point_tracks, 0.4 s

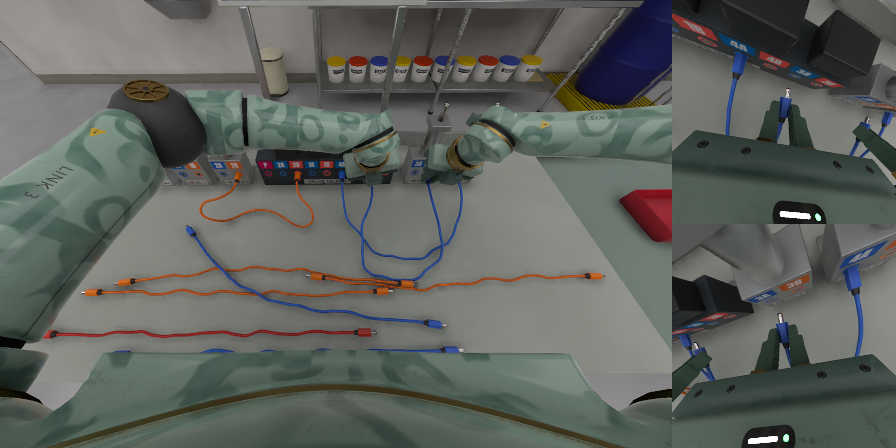R 242 -120 581, -12 14 98, 98 16 10, 14. L 88 -120 577, 13 12 98, 98 -18 -11, 14. Base. Head 0 58. Camera 520, 0 -53 -85
0: (458.8, 156.9, 0.463)
1: (421.9, 175.4, 0.579)
2: (434.4, 177.8, 0.582)
10: (370.2, 157.7, 0.459)
11: (375.7, 175.2, 0.575)
12: (362.4, 177.9, 0.579)
base: (0.000, 0.000, 0.000)
head: (0.001, 1.014)

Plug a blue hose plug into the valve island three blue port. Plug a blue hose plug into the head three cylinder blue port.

0: (448.0, 163.9, 0.497)
1: (415.7, 181.2, 0.612)
2: (422.6, 182.1, 0.615)
10: (370.6, 164.5, 0.494)
11: (375.4, 180.7, 0.610)
12: (367.8, 181.8, 0.613)
